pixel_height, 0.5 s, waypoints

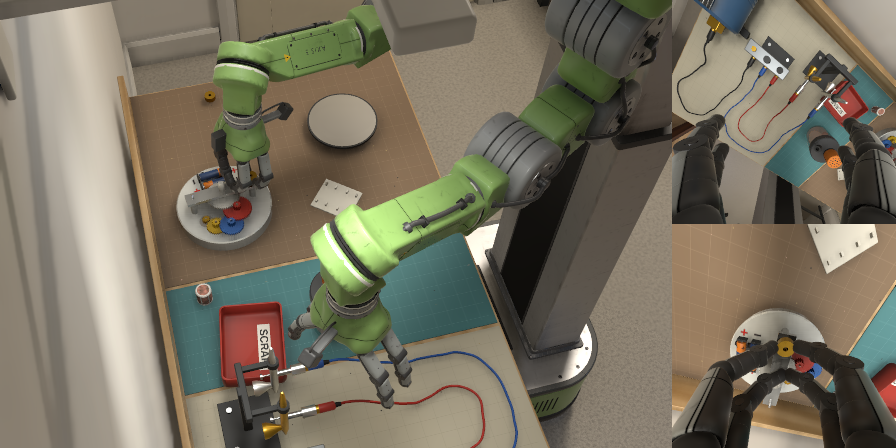R -144 1263 937, -8 100 -5, 57 0 -82, 14, tips 18 -12 146, 18 17 146, -18 7 146, -18 -4 146. L 29 1076 521, 0 100 0, -78 0 62, 126, tips 18 74 147, 18 -74 147, -18 -74 147, -18 74 147. Base. Camera 1347, 1 83 56, 100 -1 0

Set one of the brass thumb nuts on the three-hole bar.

R243169082500629499486t500512496i500483494m500484492r500517491 L348354271 B500500500
